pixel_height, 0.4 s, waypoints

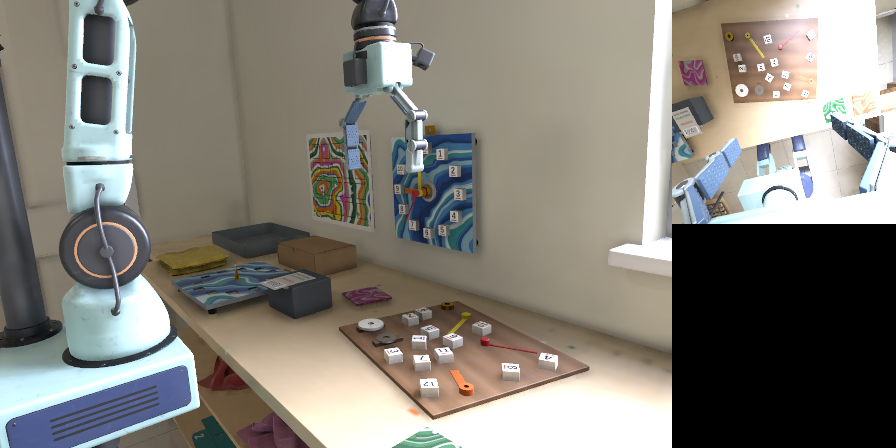R 67 58 738, 0 100 0, 55 0 -83, 138. Base. Camera 404, -1 18 98, 100 7 0

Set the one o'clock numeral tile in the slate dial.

R389171342500497500460 B500500500
